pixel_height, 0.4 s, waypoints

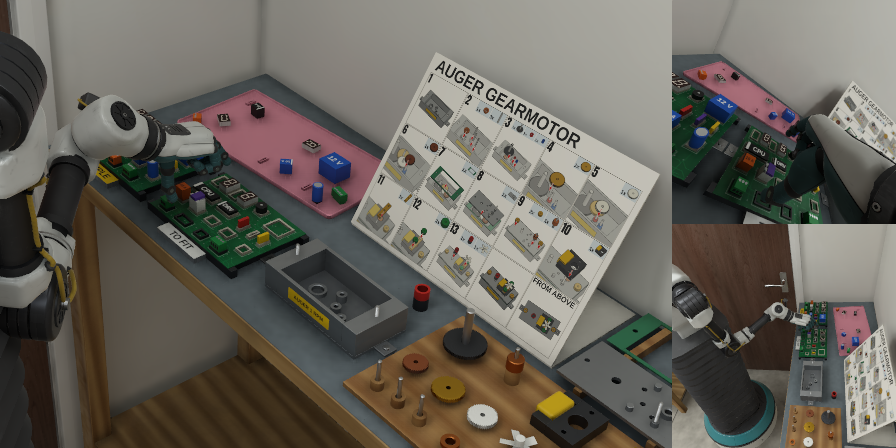R -152 963 1458, 24 95 21, 74 -32 60, 61, tips 17 -4 124, 15 100 125, 6 43 74, -10 40 66, -21 39 59. Base. Camera 1039, 4 58 81, 100 -6 0

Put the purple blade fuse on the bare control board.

R198176078500500501508t498492499i500505499m500500500r500500499l500500500 B500500500
